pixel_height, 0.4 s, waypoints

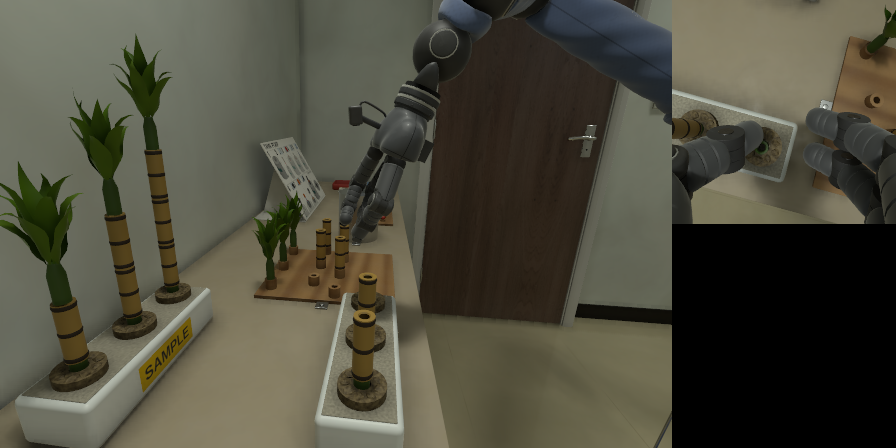R 37 153 510, -40 92 -2, -8 -1 100, 32, tips 0 -28 176, 15 26 178, -15 27 178. Base. Camera 344, 0 29 96, 100 -1 0

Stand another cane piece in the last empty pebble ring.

R346216154499513503501t500500500i500501500m500500500 B500500500
